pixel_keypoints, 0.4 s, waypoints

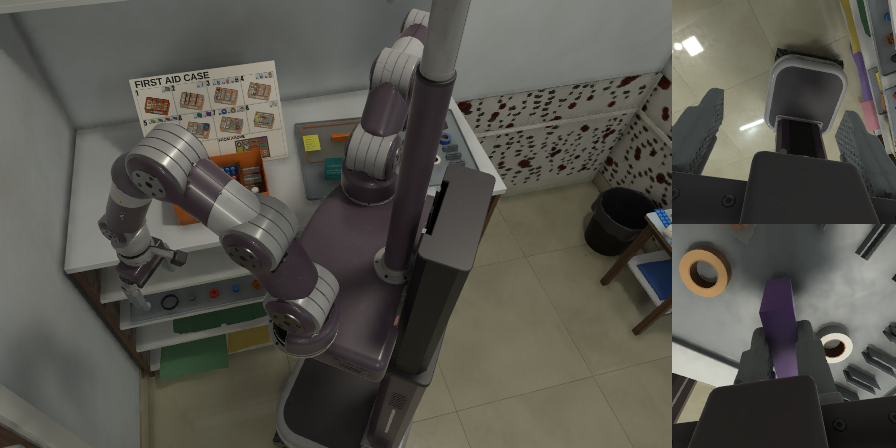R 239 -248 1554, -3 61 79, 63 -60 49, 22. L -393 132 1089, -2 61 79, 36 -73 57, 94. Base. Camera 1168, 2 -61 -80

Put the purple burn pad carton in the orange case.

R582300453574354458579345455 L304544500334559500304622500 B500500500
